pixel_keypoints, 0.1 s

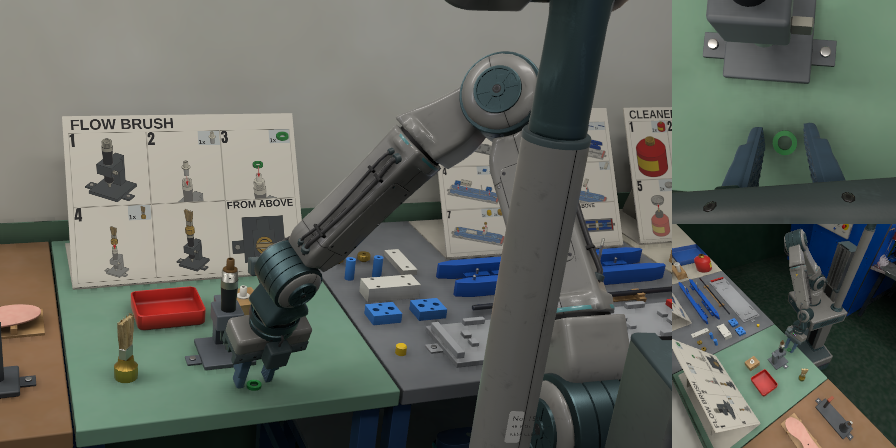R -120 220 1307, -26 70 67, 88 -12 47, 34. Base. Camera 730, 8 -92 -38

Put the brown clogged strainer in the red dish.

R436637496400719496434708497
